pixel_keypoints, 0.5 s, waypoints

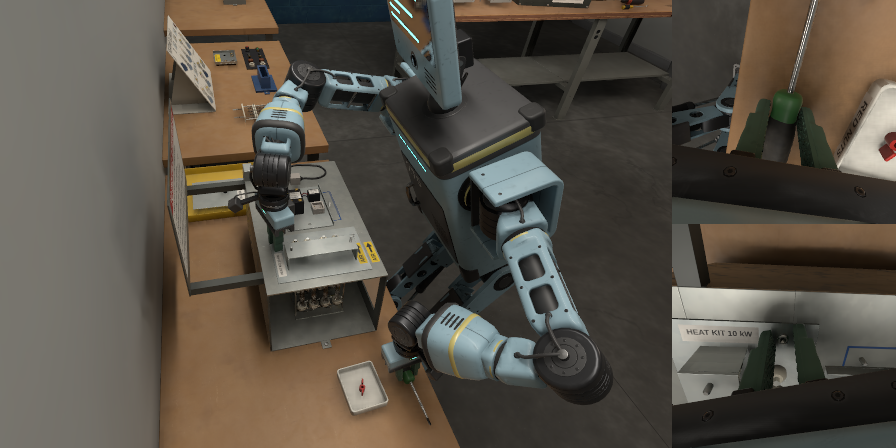R -144 44 1055, -6 74 66, -51 -60 62, 19. L 168 352 1051, 8 72 69, -94 28 -18, 28. Base. Camera 1715, 6 -75 -66

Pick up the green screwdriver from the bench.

R437468500448526514431526485 L565636408557685417565681412 B500500500
